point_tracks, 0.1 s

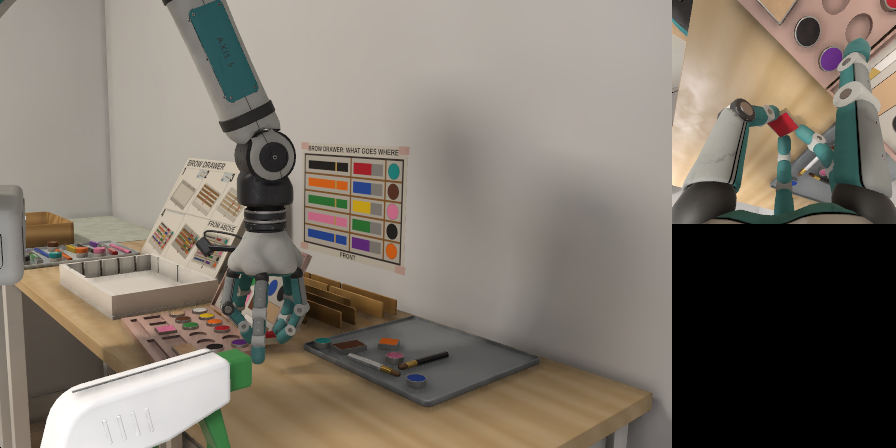R -100 155 881, -1 99 15, 95 -4 31, 31, tips 0 -23 147, 97 -31 142, 14 20 146, -13 19 147, -94 -30 143. Base. Camera 347, 2 -99 -15
0: (264.8, 248.6, 0.863)
1: (248.0, 332.2, 0.873)
2: (282.8, 328.9, 0.889)
3: (0.000, -0.023, 0.147)
4: (0.097, -0.031, 0.142)
5: (0.014, 0.020, 0.146)
6: (-0.013, 0.019, 0.147)
7: (-0.094, -0.030, 0.143)
base: (0.000, 0.000, 0.000)

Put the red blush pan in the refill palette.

0: (231.0, 243.3, 0.897)
1: (219.5, 322.4, 0.913)
2: (243.8, 322.3, 0.916)
3: (0.000, -0.017, 0.144)
4: (0.101, -0.033, 0.139)
5: (0.012, 0.017, 0.145)
6: (-0.011, 0.015, 0.145)
7: (-0.094, -0.031, 0.143)
